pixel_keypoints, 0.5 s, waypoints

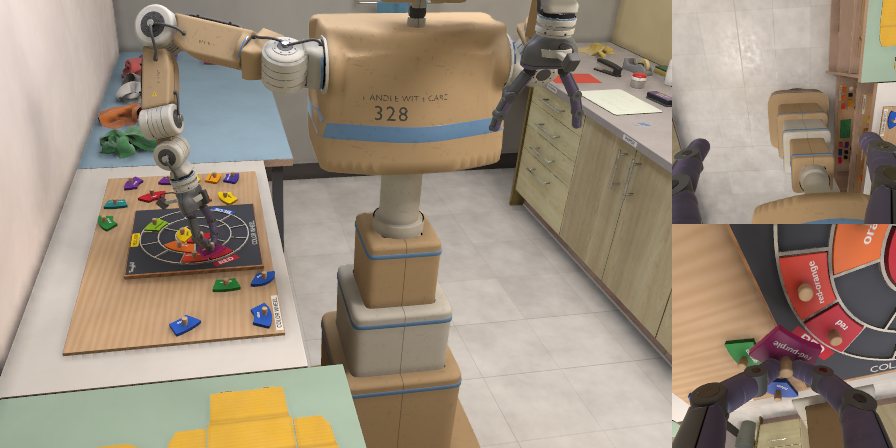R -295 46 1554, 29 87 40, 22 -47 86, 6, tips 0 -10 145, 0 13 146. L 342 -174 1122, -3 87 49, -98 6 -16, 126, tips 0 75 146, 0 -74 147. Base. Camera 897, 3 -87 -49

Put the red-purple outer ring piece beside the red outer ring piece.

R378442549396507556396500552t500515493i500478489 L712242500658349500738344500 B500500500
